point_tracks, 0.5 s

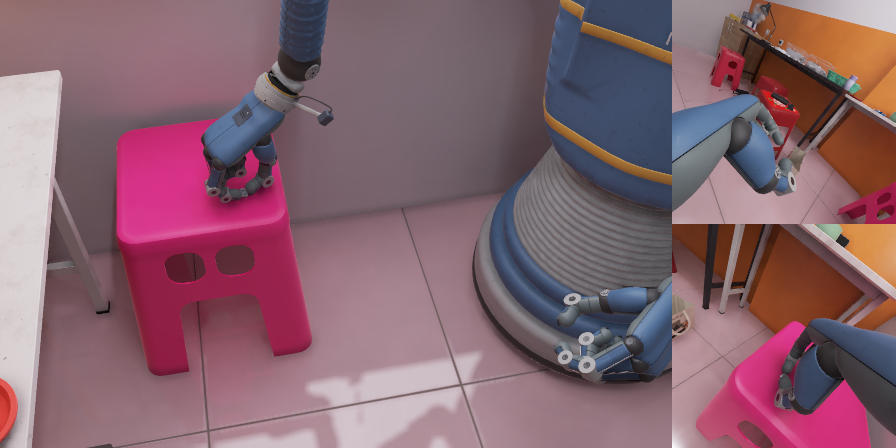R -194 -64 1518, -3 66 75, -90 31 -31, 0, tips 29 57 176, 33 92 179, 11 71 107, -19 67 95. L 365 184 1196, -85 16 51, 27 -69 67, 19, tips 29 -44 176, 31 -106 178, 11 -71 119, -18 -65 107. Camera 1573, -1 -65 -76
0: (237.9, 149.8, 1.428)
1: (246.4, 190.9, 1.521)
2: (237.4, 193.8, 1.514)
3: (0.029, 0.057, 0.176)
4: (0.033, 0.092, 0.179)
5: (0.011, 0.071, 0.107)
6: (-0.019, 0.067, 0.095)
10: (634.7, 328.7, 1.135)
11: (558.2, 325.9, 1.208)
12: (556.8, 344.6, 1.183)
13: (0.029, -0.044, 0.176)
14: (0.031, -0.106, 0.178)
15: (0.011, -0.071, 0.119)
16: (-0.018, -0.065, 0.107)

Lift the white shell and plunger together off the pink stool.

0: (237.4, 145.7, 1.419)
1: (245.9, 187.3, 1.512)
2: (236.8, 190.1, 1.506)
3: (0.030, 0.060, 0.175)
4: (0.034, 0.088, 0.177)
10: (634.6, 328.7, 1.135)
11: (558.2, 325.9, 1.208)
12: (556.7, 344.6, 1.183)
14: (0.030, -0.106, 0.178)
15: (0.011, -0.071, 0.120)
